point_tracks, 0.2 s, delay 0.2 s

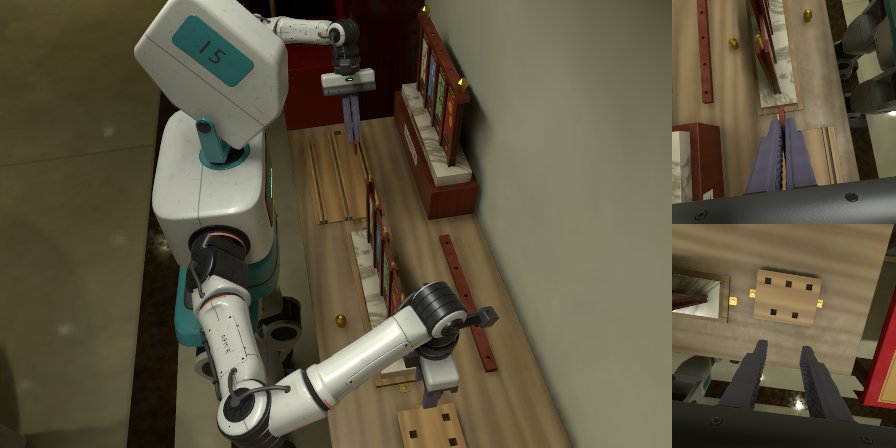R 157 286 974, 5 65 76, 15 75 -65, 40. L 46 -225 1454, 11 91 40, -99 15 -6, 5. Base. Camera 2029, -6 -65 -76
0: (430.4, 355.0, 0.883)
1: (421.0, 371.6, 0.994)
2: (429.6, 403.8, 0.955)
10: (348.2, 89.9, 1.405)
11: (348.1, 137.0, 1.453)
12: (357.5, 135.7, 1.455)
base: (0.000, 0.000, 0.000)

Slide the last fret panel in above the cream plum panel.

0: (430.5, 355.3, 0.883)
1: (421.0, 371.7, 0.994)
2: (429.6, 403.9, 0.955)
10: (357.7, 98.0, 1.317)
11: (358.5, 147.8, 1.364)
12: (366.6, 146.7, 1.365)
